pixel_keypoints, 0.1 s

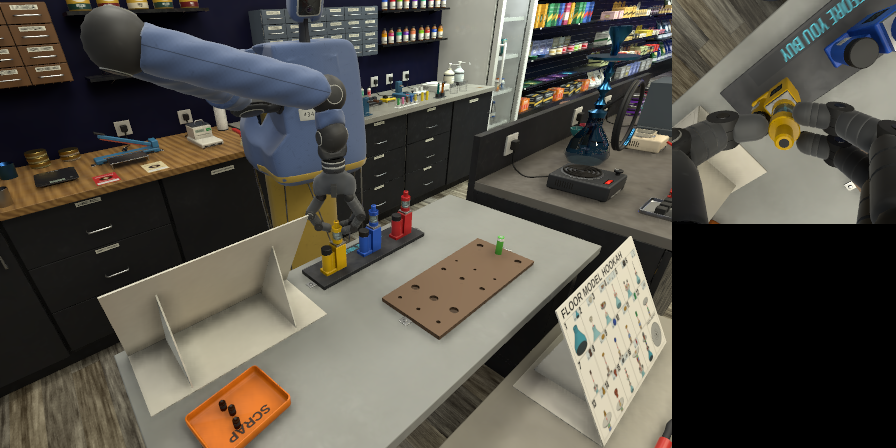R 2 18 1023, 5 88 48, 100 -3 -5, 22, tips 0 -25 159, 15 16 159, -15 23 161. Base. Camera 640, -5 -88 -48

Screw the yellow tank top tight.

R498449499491511490508505507t500498500i500504500m500502500 B500500500
